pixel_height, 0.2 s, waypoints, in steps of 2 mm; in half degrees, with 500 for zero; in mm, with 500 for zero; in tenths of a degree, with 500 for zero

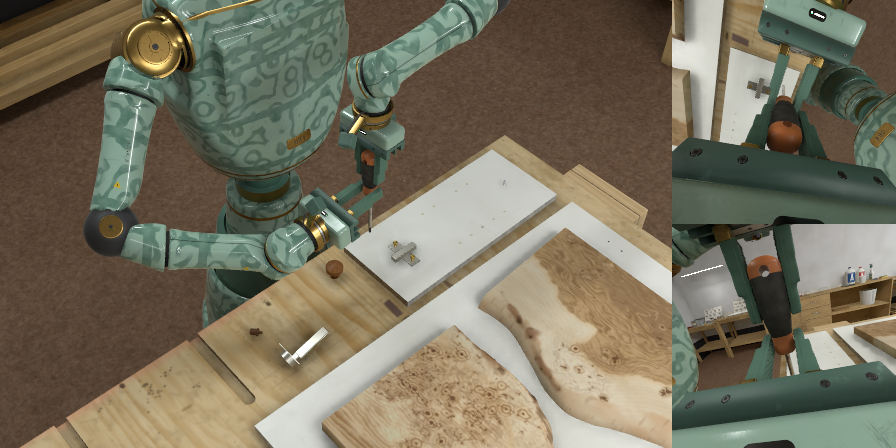R 44 1201 1187, 76 -10 65, 65 0 -76, 26. L 45 1158 1189, -1 100 -4, -72 2 70, 31. Base. Camera 2274, -1 74 68, 100 1 0

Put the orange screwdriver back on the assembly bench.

R369189536500500500474 L369170558500500500491 B500500500
